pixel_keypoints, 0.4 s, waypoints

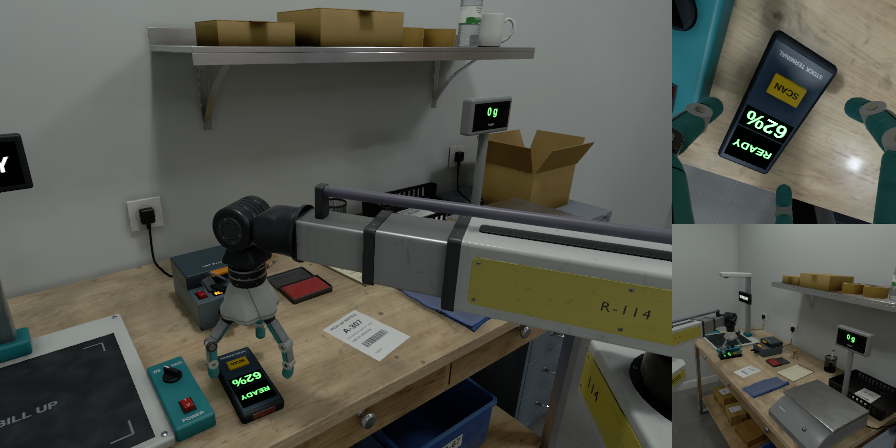R -140 227 771, -1 93 37, 86 -18 47, 122, tips 0 -69 147, 59 35 147, -59 34 147. Camera 553, 0 -93 -37

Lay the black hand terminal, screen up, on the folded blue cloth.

R414635519381743520454702516t500501500i500500500m500500500
